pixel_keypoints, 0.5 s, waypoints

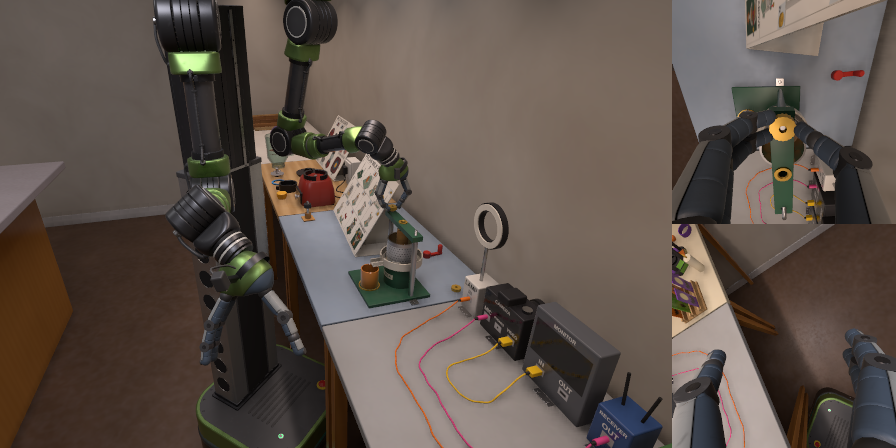R -130 196 646, 12 99 -8, -98 13 17, 126, tips 0 -75 146, 12 74 147, -12 74 147. L 178 -60 1306, 4 88 46, 98 -12 14, 20, tips 0 19 145, 12 -17 146, -12 -18 146. Base. Camera 745, 0 -90 -43

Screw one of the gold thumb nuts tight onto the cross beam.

R408571500 L555416502559470496551470504t500485495i500511496m500511496 B500500500
